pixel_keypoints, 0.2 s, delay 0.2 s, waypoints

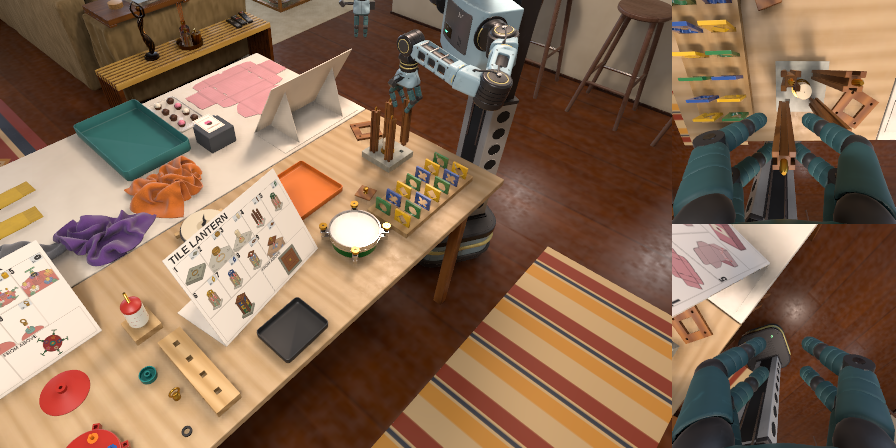R 104 -805 1985, 0 69 72, 5 -72 69, 36, tips 19 -26 131, 19 26 131, -19 26 131, -19 -25 131. L 239 -415 1652, 2 70 72, -70 -51 51, 36, tips 19 26 131, 19 -26 131, -19 -15 130, -19 16 130. Base. Camera 1157, -1 -69 -72

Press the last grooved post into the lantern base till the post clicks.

R525168500524217498524206502t500500500i500500500m500499500r500500500 L569278510561321508571328511t500500500i500500500m500516493r500484493 B500499500
